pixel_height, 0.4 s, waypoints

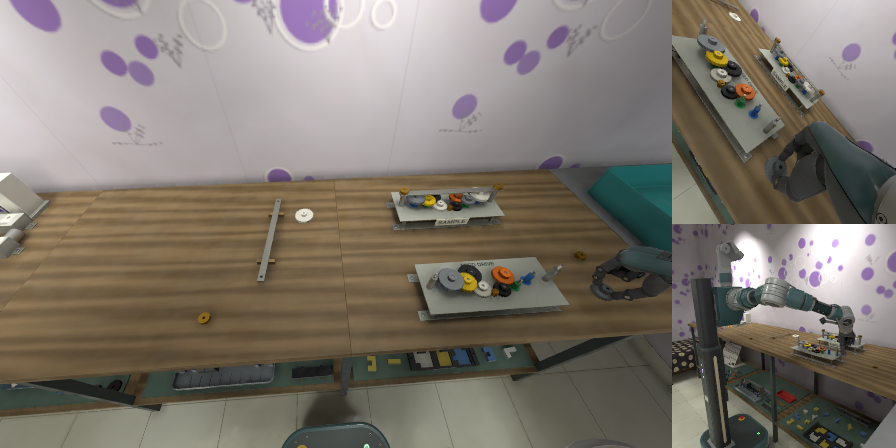R 574 486 254, -1 100 1, -45 -1 90, 11, tips 15 29 124, 15 64 126, 7 45 63, -10 43 56, -22 42 51. Base. Camera 589, 0 74 67, 100 0 0

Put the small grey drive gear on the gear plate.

R561270131499554500489t501513497i502488497m500500500r499500501l500500500 B500500500
